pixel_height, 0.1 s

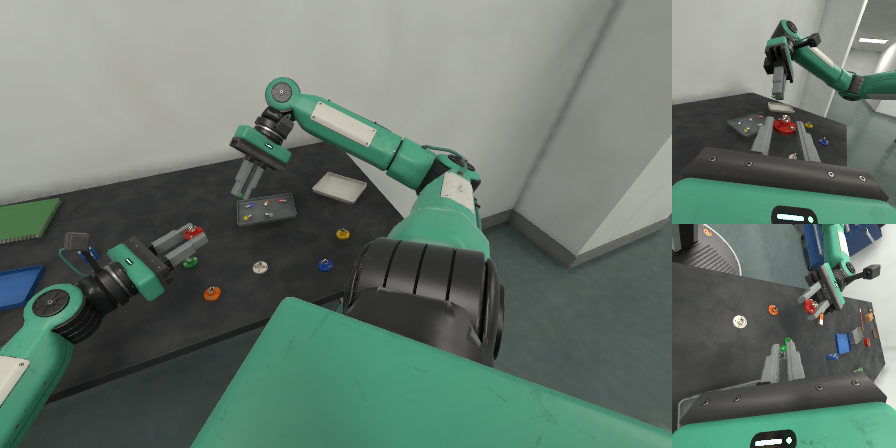R -194 379 512, -43 65 -62, -68 -69 -25, 9. L -260 398 404, 63 -1 78, 78 0 -63, 30. Camera 534, 0 68 74, 100 0 0

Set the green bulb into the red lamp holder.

R233191165471518489497 L193234136500500500490
